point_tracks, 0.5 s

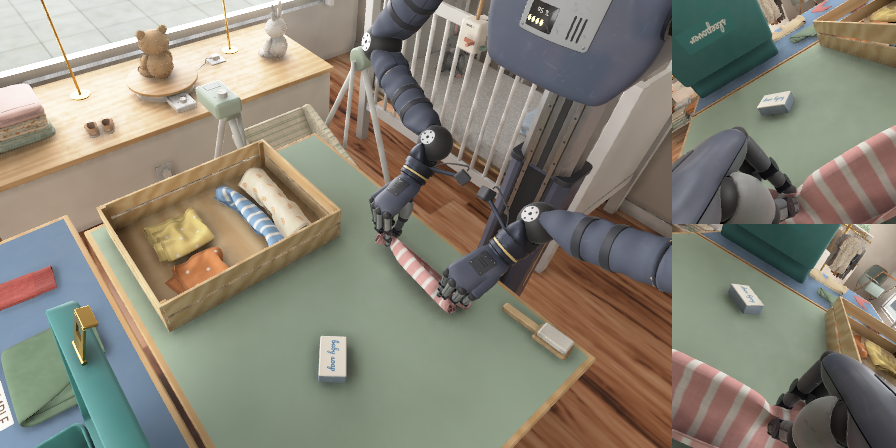R 116 32 1010, -6 82 56, -81 29 -51, 0, tips 16 38 125, 18 54 127, 7 45 63, -10 43 56, -22 42 51. L 211 134 916, -26 60 76, 81 -30 51, 0, tips 13 -37 125, 17 -50 125, 6 -45 63, -10 -43 56, -22 -42 51. Base. Camera 1604, 3 -69 -72
0: (396.2, 189.8, 0.942)
1: (392.3, 236.4, 1.015)
2: (385.3, 239.2, 1.005)
3: (0.016, 0.038, 0.125)
4: (0.018, 0.054, 0.127)
5: (0.007, 0.045, 0.063)
6: (-0.010, 0.043, 0.056)
7: (-0.022, 0.042, 0.051)
10: (472.1, 258.3, 0.825)
11: (446.1, 289.4, 0.922)
12: (439.1, 293.2, 0.911)
13: (0.013, -0.037, 0.125)
14: (0.017, -0.050, 0.125)
15: (0.006, -0.045, 0.063)
16: (-0.010, -0.043, 0.056)
17: (-0.022, -0.042, 0.051)
base: (0.000, 0.000, 0.000)

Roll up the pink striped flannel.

0: (402.6, 175.6, 0.921)
1: (392.1, 226.3, 0.986)
2: (385.3, 228.2, 0.974)
3: (0.017, 0.056, 0.118)
4: (0.019, 0.035, 0.119)
5: (0.007, 0.044, 0.063)
7: (-0.021, 0.042, 0.051)
10: (480.6, 244.0, 0.805)
11: (447.3, 280.2, 0.894)
12: (440.4, 283.1, 0.882)
13: (0.016, -0.056, 0.118)
14: (0.020, -0.034, 0.118)
15: (0.006, -0.045, 0.062)
16: (-0.010, -0.043, 0.055)
17: (-0.021, -0.041, 0.051)
